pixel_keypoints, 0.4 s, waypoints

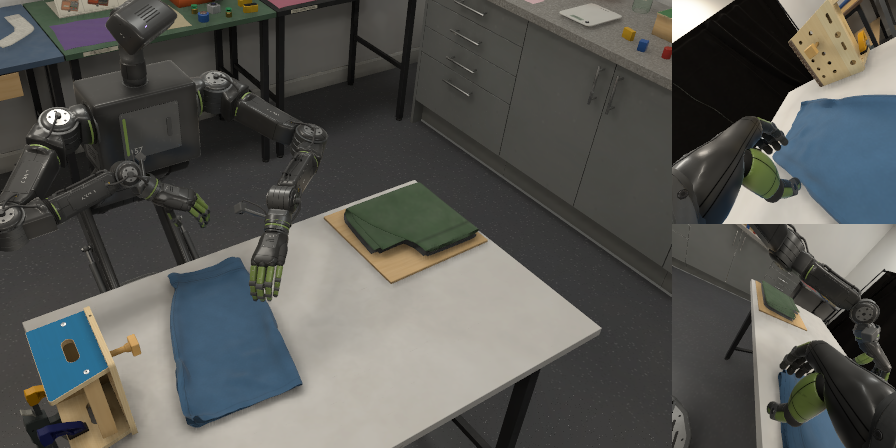R -383 -9 1928, 16 73 66, 98 -19 -2, 52, tips 15 13 124, 21 80 125, 4 80 125, -13 81 121, -28 82 109. L -173 156 1727, -3 95 30, 22 -29 93, 52, tips 15 -14 124, 21 -80 125, 4 -80 125, -13 -81 121, -28 -83 109. Base. Camera 1315, 5 -79 -62

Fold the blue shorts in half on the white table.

R339443498339500498368490498t500501500i500500500m500500500r500500500l500500500 L426528498430591500419610496t500499500i500500500m500501500r500500500l500501500 B500499500
